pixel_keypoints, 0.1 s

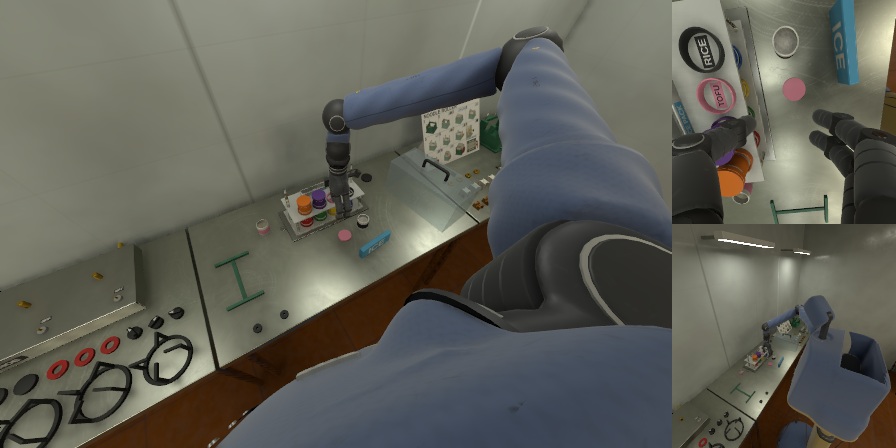R 7 -70 940, 0 61 79, 31 75 -58, 70, tips 0 -47 177, 15 45 178, -15 45 178. Base. Head -30 52. Camera 887, 0 -61 -79

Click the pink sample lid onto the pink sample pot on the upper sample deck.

R506454538502472537509499530i500500500m500501500 B500500500 E501500
